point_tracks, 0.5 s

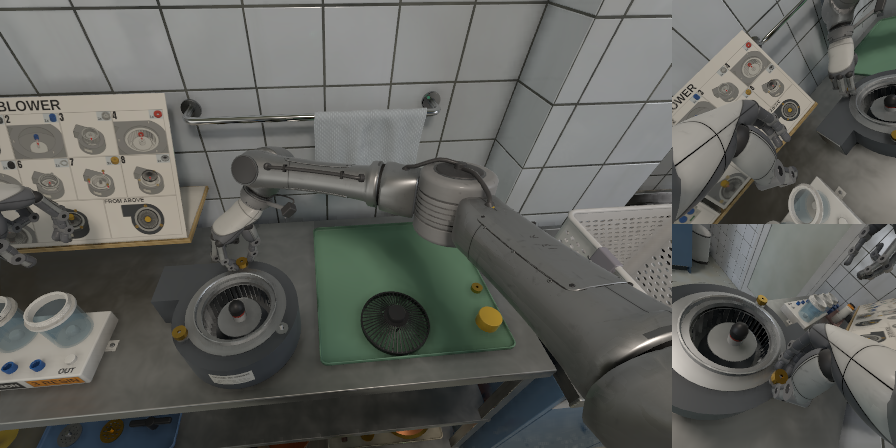R -212 81 711, -1 73 69, -88 32 -35, 21, tips 15 32 135, 26 69 136, 7 69 136, -11 43 71. L -476 37 518, 0 73 69, -25 67 -70, 40, tips 14 -22 134, 25 -79 135, 7 -79 135, -11 -43 71. Base. Camera 662, 0 -73 -69
0: (228.5, 220.1, 0.629)
1: (249.3, 256.0, 0.719)
2: (231.3, 262.5, 0.704)
3: (0.015, 0.032, 0.135)
4: (0.026, 0.069, 0.136)
5: (0.007, 0.069, 0.136)
6: (-0.011, 0.043, 0.071)
10: (-11.5, 186.7, 0.435)
11: (26.3, 259.5, 0.497)
12: (59.5, 233.1, 0.539)
13: (0.014, -0.022, 0.134)
14: (0.025, -0.079, 0.135)
15: (0.007, -0.079, 0.135)
16: (-0.011, -0.043, 0.071)
base: (0.000, 0.000, 0.000)

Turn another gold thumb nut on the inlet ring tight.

0: (228.4, 220.3, 0.628)
1: (245.4, 257.6, 0.715)
2: (235.5, 261.4, 0.707)
3: (0.016, 0.044, 0.132)
4: (0.025, 0.062, 0.134)
5: (0.007, 0.062, 0.134)
6: (-0.011, 0.043, 0.068)
10: (-11.3, 186.5, 0.435)
11: (26.5, 259.4, 0.496)
12: (59.9, 232.9, 0.539)
16: (-0.011, -0.044, 0.071)
